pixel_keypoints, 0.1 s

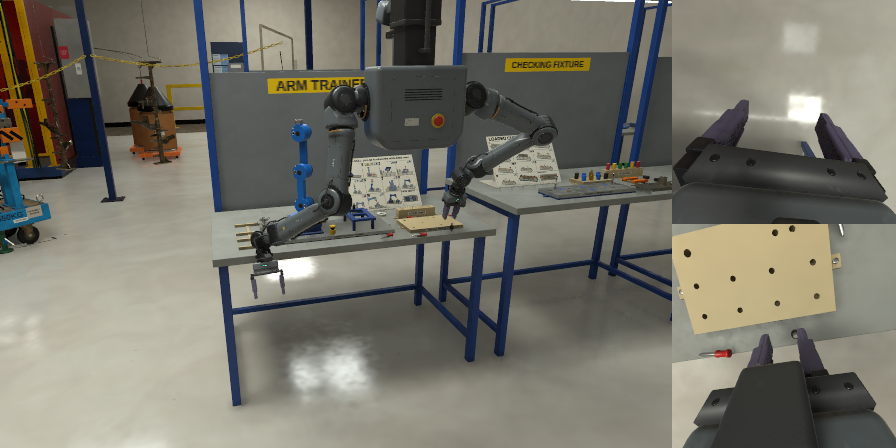R 519 -39 2086, -8 77 63, 96 -10 25, 37. L -253 265 1742, 16 98 -10, -98 15 -13, 94. Base. Camera 1456, -2 -95 -31

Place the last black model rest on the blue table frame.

R622458503610492501621490501 L429556500 B500500500
